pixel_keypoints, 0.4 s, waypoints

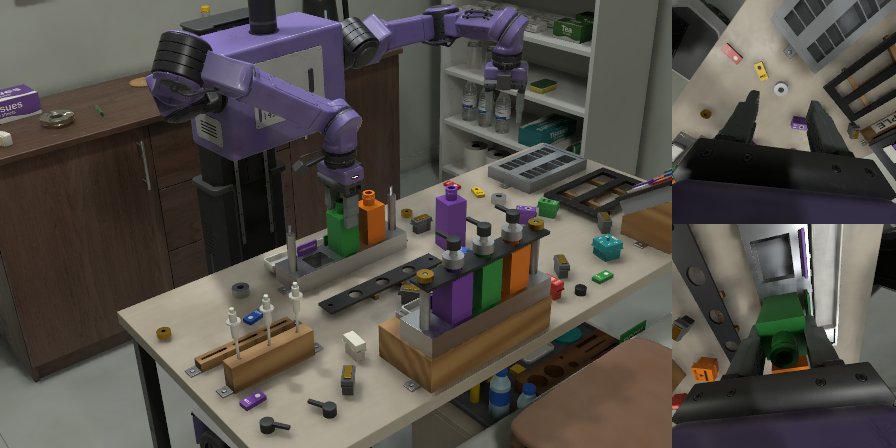R 13 -15 1743, 4 88 47, -61 -35 71, 47. L 396 -255 1975, 5 88 47, 96 9 -27, 58. Base. Camera 926, -5 -88 -47

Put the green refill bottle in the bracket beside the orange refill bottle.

R503412501514498503498483499 L668264500 B500500500
